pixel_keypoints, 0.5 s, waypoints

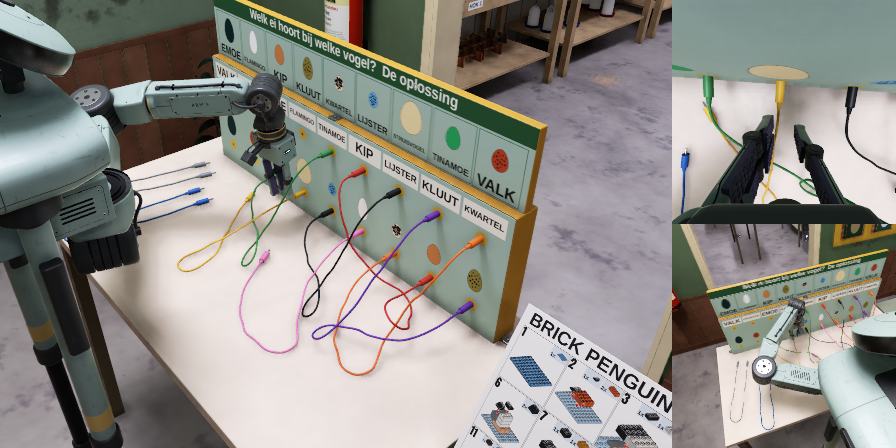R -121 -82 1539, 11 75 66, 69 42 -59, 26. Base. Camera 922, 0 -82 -58

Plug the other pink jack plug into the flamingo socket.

R416422437413488434431496440 B500500500
